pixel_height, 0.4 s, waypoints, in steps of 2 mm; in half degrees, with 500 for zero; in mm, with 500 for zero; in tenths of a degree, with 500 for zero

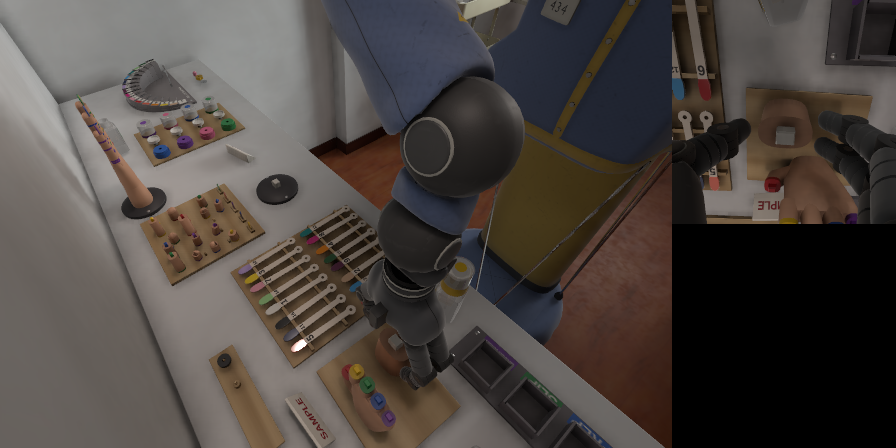R 65 516 212, 0 100 1, 57 1 -82, 68, tips 0 -46 177, 15 44 178, -15 44 178. Base. Camera 1365, -4 75 66, 100 5 0

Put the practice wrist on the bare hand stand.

R394343420500500500501t500500500i500501500m500501500 B500500500
